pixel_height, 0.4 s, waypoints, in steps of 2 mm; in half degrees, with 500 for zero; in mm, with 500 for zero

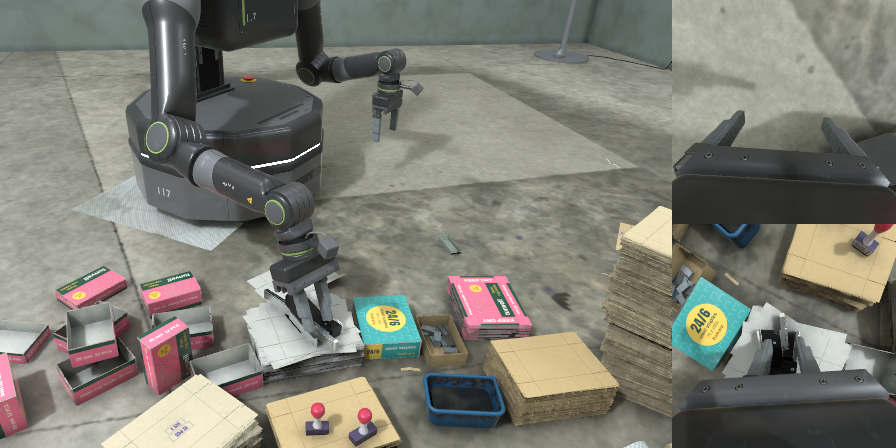R -7 607 706, 26 93 -26, -71 0 -71, 33. L 171 554 1510, 0 100 0, -50 0 -87, 110. Camera 696, 2 51 86, 100 -4 0

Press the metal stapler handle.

R316321040501500501501 L384131071
